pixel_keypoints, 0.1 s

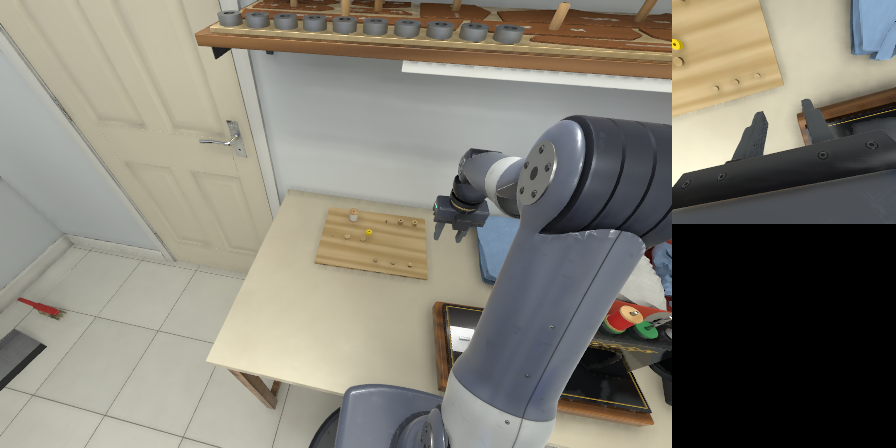R 290 31 725, 1 64 77, 99 12 -11, 44. Base. Camera 766, 0 -67 -74

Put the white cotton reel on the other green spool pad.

R604462557580505551604510552
